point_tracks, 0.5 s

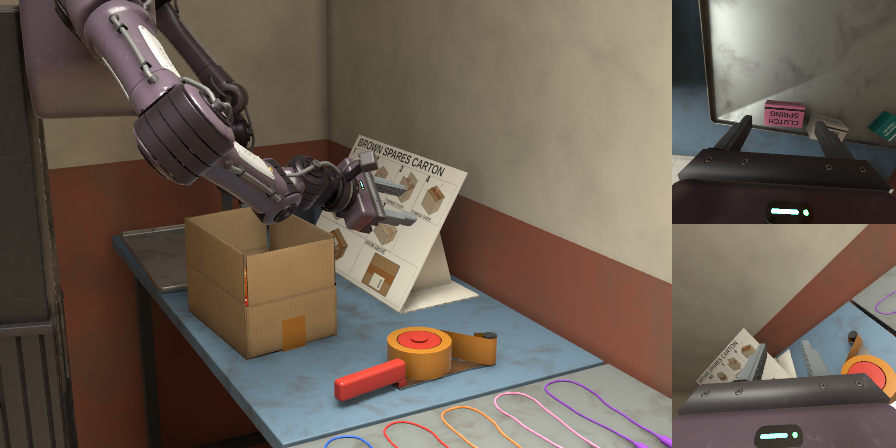R 109 -32 1489, 78 14 61, 25 82 -51, 50. L -225 -1 2051, 2 96 29, -48 -25 84, 90. Base. Camera 1511, -1 -96 -30
0: (345.0, 191.7, 1.416)
1: (395.4, 186.8, 1.507)
2: (407.6, 221.2, 1.472)
10: (233.2, 171.1, 2.016)
11: (226.7, 216.8, 2.098)
12: (245.4, 228.9, 2.005)
base: (0.000, 0.000, 0.000)

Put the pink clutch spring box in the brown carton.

0: (345.2, 191.7, 1.417)
1: (395.6, 186.8, 1.508)
2: (407.8, 221.2, 1.472)
10: (234.4, 187.5, 2.030)
11: (228.3, 232.5, 2.109)
12: (246.0, 244.5, 2.023)
